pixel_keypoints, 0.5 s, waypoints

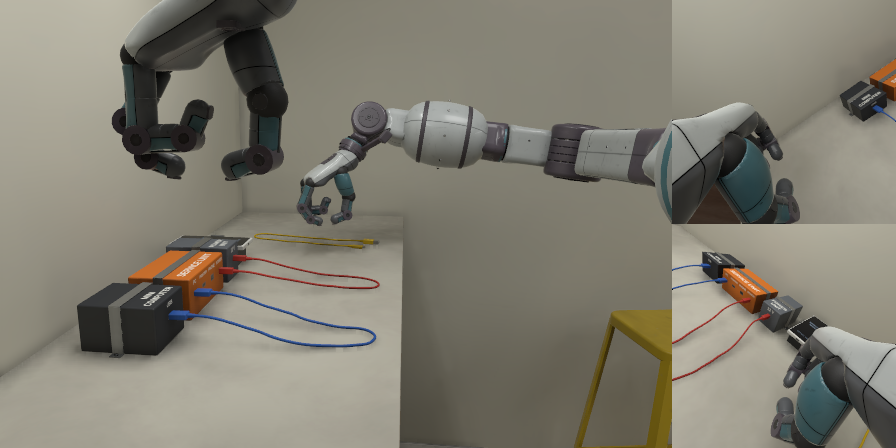R -20 3 1213, 4 100 6, -96 5 -27, 6, tips 24 39 133, 26 78 135, 9 54 93. L -105 -34 436, -1 98 22, 99 5 -16, 16, tips 24 -32 133, 25 -84 135, 9 -54 93. Base. Camera 337, 0 -98 -22

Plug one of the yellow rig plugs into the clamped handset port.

R498421545510497556501500542t500500500i500500500m500501500 L358195499390436499342434500t500501500i500500500m500500500 B500500500
